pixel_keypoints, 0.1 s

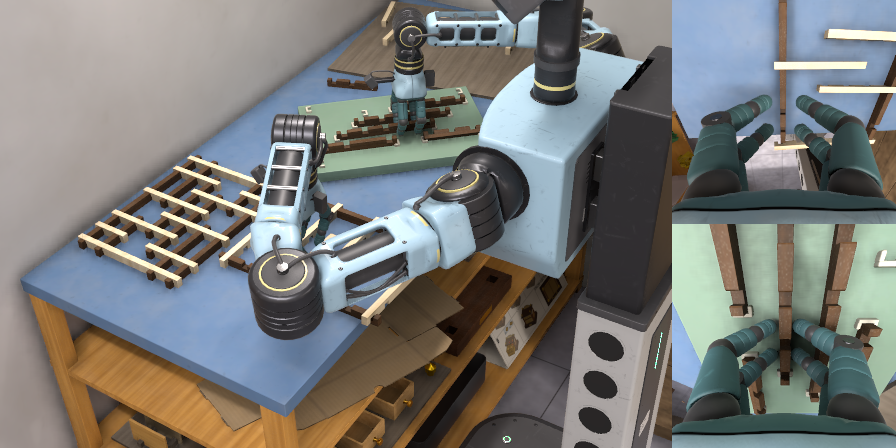R 151 -207 2048, 3 80 60, -15 -59 80, 16, tips 19 -15 130, 19 17 131, -19 16 130, -19 -15 130. L -56 31 1615, 2 74 67, 56 -57 61, 24, tips 19 20 130, 19 -20 131, -19 -20 131, -19 20 131. Base. Camera 1911, -6 -80 -60

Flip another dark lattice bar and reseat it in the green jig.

R571276500572359499568344502t500500500i500500500m500504501r500500500 L463444500i500501500m500500500r500500500 B500500500
